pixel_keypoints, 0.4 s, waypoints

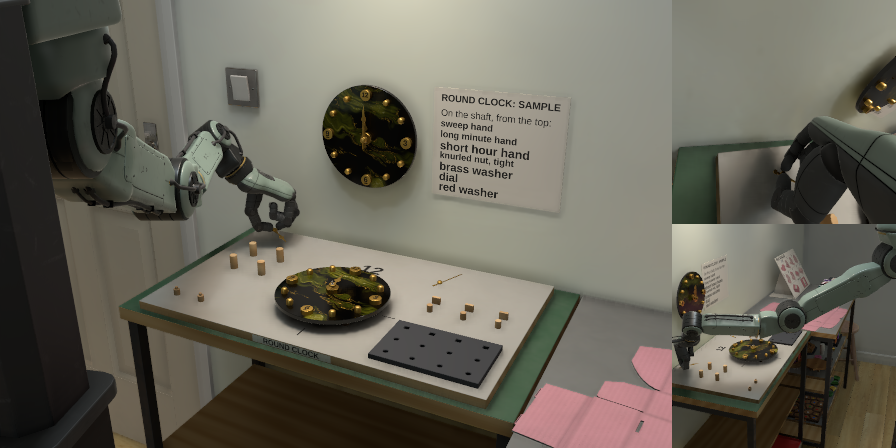R -134 17 1620, 5 92 39, 96 -15 23, 0, tips 22 42 129, 25 66 131, 8 54 76, -14 51 68. Base. Camera 1517, -2 -93 -38

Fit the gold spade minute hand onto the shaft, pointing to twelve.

R438427482438505482447502484t501505498i501496498m500500500r500500500 B500500500
